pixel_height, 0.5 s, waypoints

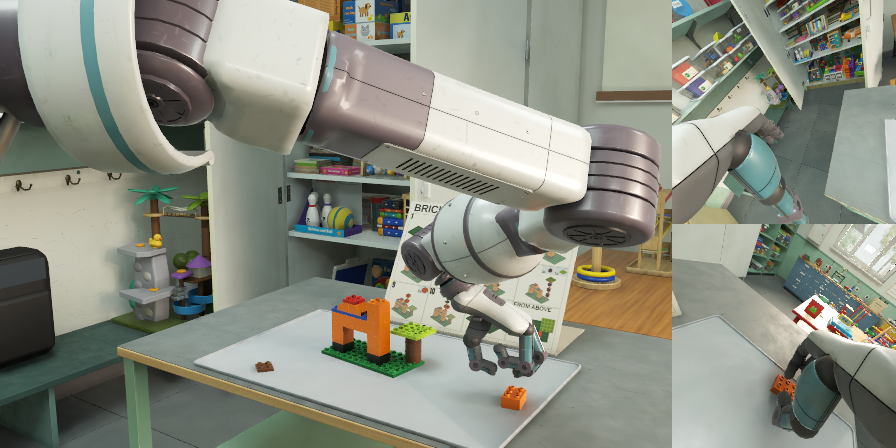R 282 477 1123, 3 100 0, 91 -3 -42, 12, tips 24 35 133, 26 81 135, 9 54 93. L -436 57 1384, 0 100 0, 14 0 -99, 119, tips 22 14 152, 30 -130 154, 6 -130 154. Camera 522, 0 18 98, 100 1 0

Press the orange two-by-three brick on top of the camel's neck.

R513391023499510500501t500500499i500500500m500500500 L115128465500501499500
